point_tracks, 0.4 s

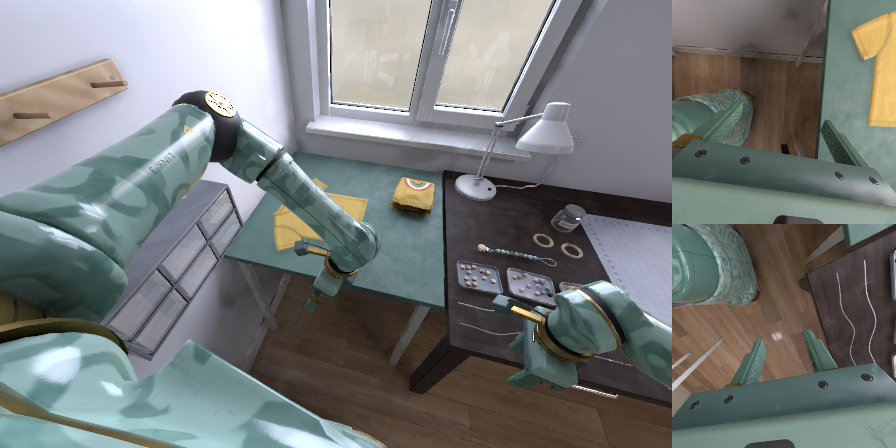R 341 263 486, 0 69 72, 44 -65 62, 54. L -35 148 620, -34 54 77, 41 -66 63, 110. Base. Camera 735, 0 -68 -73
0: (555.4, 339.6, 0.400)
1: (516.1, 383.0, 0.463)
2: (516.1, 344.2, 0.509)
10: (337.5, 264.0, 0.527)
11: (331.6, 264.1, 0.661)
12: (307.4, 308.0, 0.579)
base: (0.000, 0.000, 0.000)

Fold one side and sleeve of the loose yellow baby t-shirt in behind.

0: (554.9, 339.0, 0.400)
1: (515.8, 382.5, 0.464)
2: (515.8, 343.8, 0.510)
10: (337.5, 263.7, 0.528)
11: (331.6, 264.0, 0.662)
12: (307.4, 307.7, 0.579)
base: (0.044, 0.015, 0.048)
